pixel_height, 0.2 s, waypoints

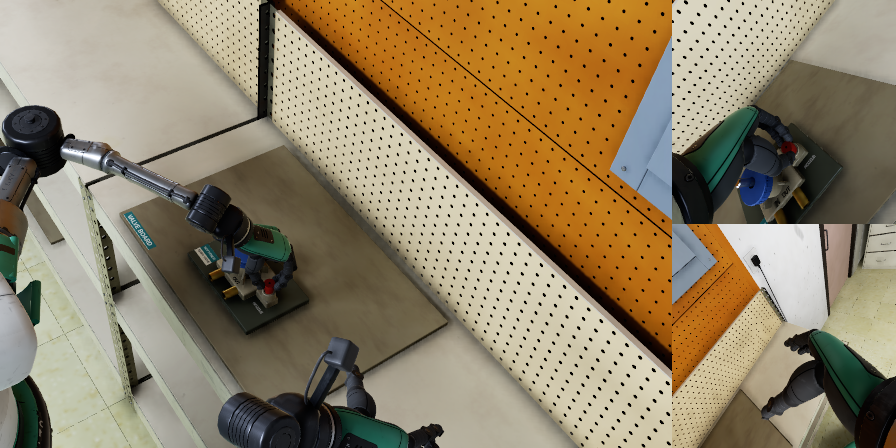R 135 827 471, 29 56 78, 82 28 -51, 96, tips 15 -12 123, 21 106 124, 4 106 125, -13 107 122, -28 104 102. L -22 1170 903, -1 100 -2, -97 -2 -26, 13, tips 16 -32 124, 23 -60 125, 6 -61 125, -10 -43 56, -22 -42 51. Base. Camera 1261, 6 74 67, 100 -8 0

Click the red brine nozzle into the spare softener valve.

R392403433 L268283086500500501487t503472488i498515495m499514494r500500500l500500500 B500500500
